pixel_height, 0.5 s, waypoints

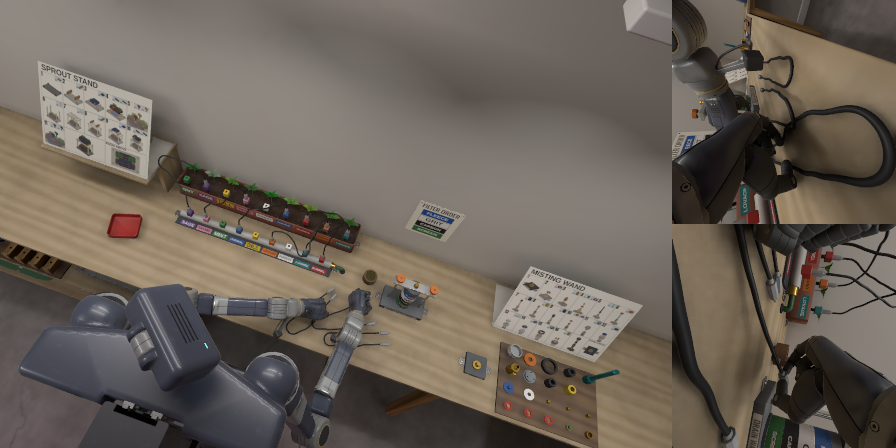R 338 1430 541, 75 54 39, -42 -8 91, 3, tips 18 34 107, 18 58 109, 6 45 62, -10 41 56, -22 42 51. L 142 1467 515, 20 79 58, -95 0 33, 12, tips 17 -27 107, 17 -66 108, 6 -43 74, -10 -40 66, -21 -39 59. Base. Camera 1471, 13 85 51, 99 -15 0

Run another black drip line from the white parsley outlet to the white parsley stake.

R374305110523521467497t501520488i504481487m500500500r499502500l500500500 L315306000500500500499t504499501i500500500m500500500r500500499l500500500 B500500500
